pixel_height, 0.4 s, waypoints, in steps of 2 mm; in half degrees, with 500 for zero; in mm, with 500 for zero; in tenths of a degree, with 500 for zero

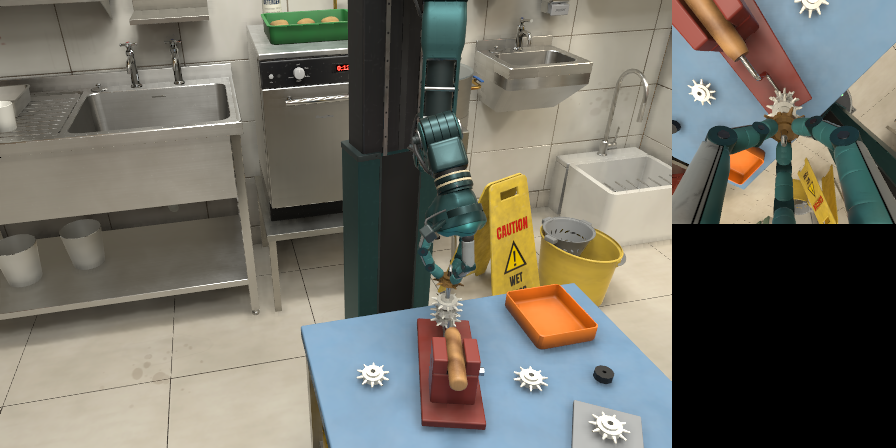R 190 576 817, 0 100 0, -36 0 93, 20, tips 0 -17 152, 16 9 153, -17 10 153. Base. Camera 1591, -1 50 86, 100 2 0

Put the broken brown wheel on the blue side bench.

R447237542493500501485t500507497i490494495m512493494 B500500500
